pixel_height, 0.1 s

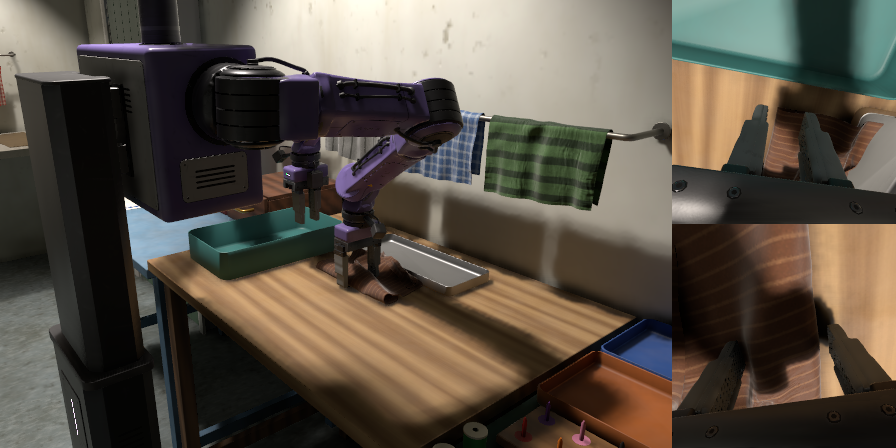R 44 518 1184, 0 100 0, -79 0 -61, 79. L -72 415 1296, 0 100 0, 79 0 61, 31. Base. Camera 536, 0 32 95, 100 1 0

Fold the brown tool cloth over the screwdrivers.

R356276016500500500497 L306215122 B500500500
